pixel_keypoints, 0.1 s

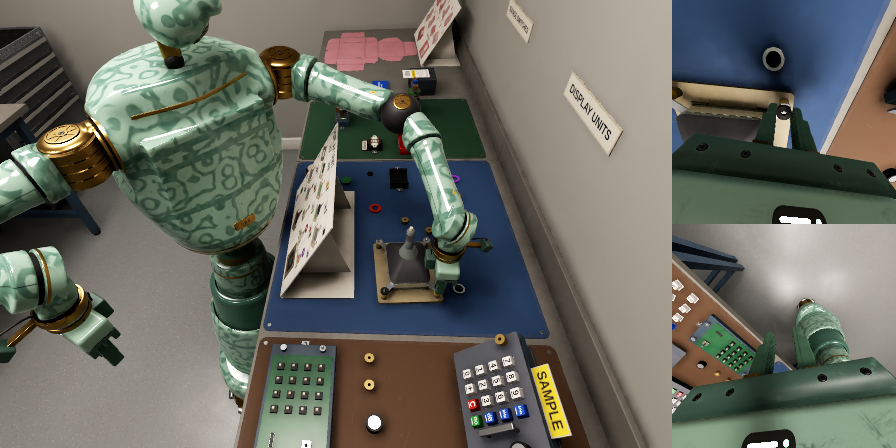R -384 217 651, 5 70 71, -87 -32 38, 25. L 253 148 942, 5 70 71, -12 71 -69, 20. Base. Camera 848, -5 -70 -71

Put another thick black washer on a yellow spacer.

R235634500282699500265681500 L609543503601598505601582500 B500500500
